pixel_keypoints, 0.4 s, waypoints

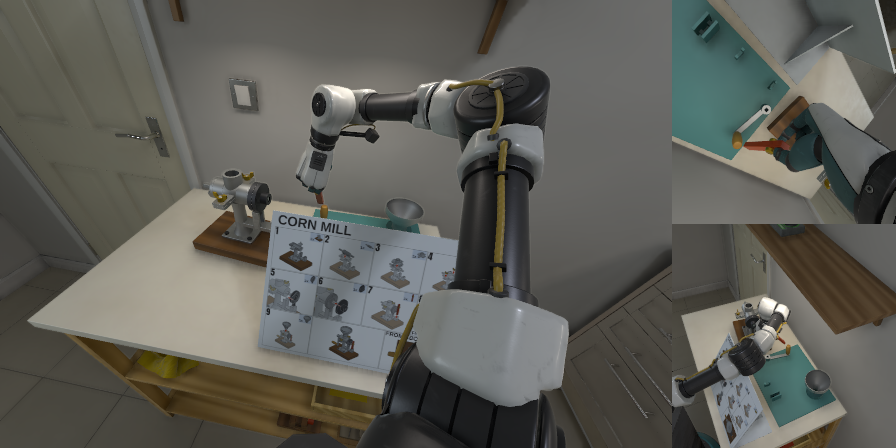R -53 -106 663, -18 18 97, -23 95 -21, 1, tips 15 35 124, 16 57 126, 7 45 63, -10 43 56, -22 42 51. Base. Head -52 34. Camera 549, 8 -78 -62

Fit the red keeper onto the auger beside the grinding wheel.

R468407462472437467469442470t501517494i503484494m500500500r500500500l500500500
